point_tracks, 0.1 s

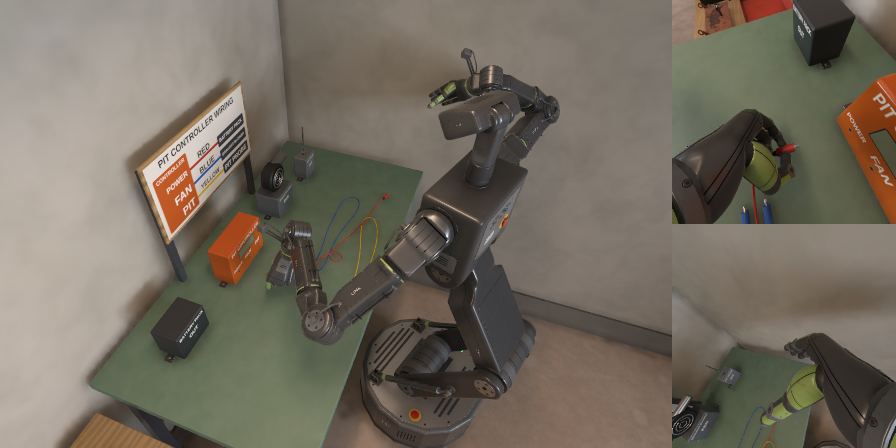R 326 -418 1443, -78 40 47, 24 -51 83, 96, tips 15 -12 123, 21 106 124, 4 106 125, -13 107 122, -28 104 102. L -206 173 1371, -28 33 90, 28 -87 40, 2, tips 18 -34 107, 19 -56 108, 7 -45 62, -11 -43 55, -22 -42 50. Base. Camera 1963, 1 -71 -70
0: (463.9, 79.9, 1.386)
1: (430.1, 104.5, 1.395)
2: (432.0, 95.3, 1.490)
3: (0.015, -0.012, 0.123)
4: (0.021, 0.106, 0.124)
5: (0.004, 0.106, 0.125)
6: (-0.013, 0.107, 0.122)
7: (-0.028, 0.104, 0.102)
10: (276.7, 268.0, 1.262)
11: (272.0, 273.7, 1.375)
12: (269.8, 279.9, 1.366)
13: (0.018, -0.034, 0.107)
14: (0.019, -0.056, 0.108)
15: (0.007, -0.045, 0.062)
16: (-0.011, -0.043, 0.055)
17: (-0.022, -0.042, 0.050)
base: (0.000, 0.000, 0.000)

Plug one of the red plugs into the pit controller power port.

0: (463.8, 79.9, 1.386)
1: (430.0, 104.4, 1.395)
2: (431.9, 95.2, 1.491)
10: (269.6, 270.2, 1.279)
11: (265.0, 276.2, 1.390)
12: (263.1, 282.1, 1.382)
13: (0.019, -0.043, 0.102)
14: (0.021, -0.047, 0.103)
16: (-0.011, -0.043, 0.056)
